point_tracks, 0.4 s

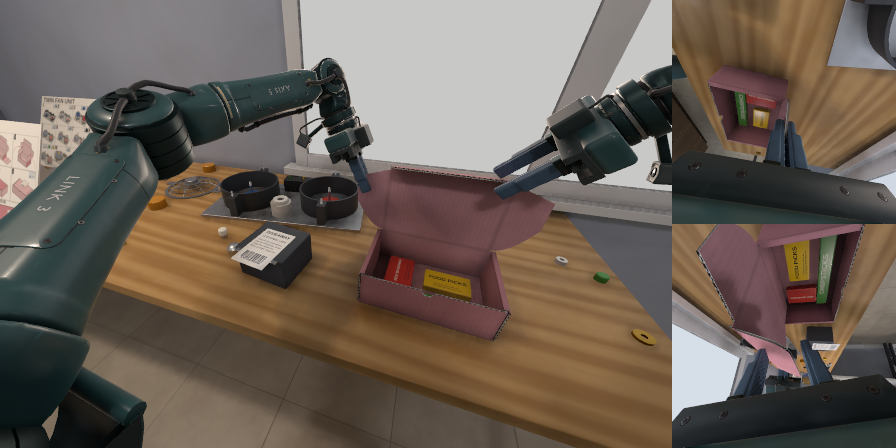R 258 -68 381, -53 40 75, -36 69 -62, 44. L 63 -82 528, 40 85 35, 36 -50 79, 2. Base. Head 21 33. Camera 1197, 0 -84 -55
0: (611.2, 123.5, 0.291)
1: (503.2, 166.8, 0.401)
2: (505.6, 191.3, 0.361)
10: (342.7, 128.9, 0.486)
11: (366.1, 182.5, 0.537)
12: (363.3, 186.5, 0.520)
base: (0.000, 0.000, 0.000)
head: (0.361, 0.581)

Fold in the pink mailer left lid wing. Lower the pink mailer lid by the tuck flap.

0: (654.2, 105.1, 0.295)
1: (542.7, 168.2, 0.395)
2: (552.2, 183.3, 0.355)
10: (342.6, 128.7, 0.486)
11: (365.9, 182.5, 0.536)
12: (363.3, 186.1, 0.520)
head: (0.359, 0.580)
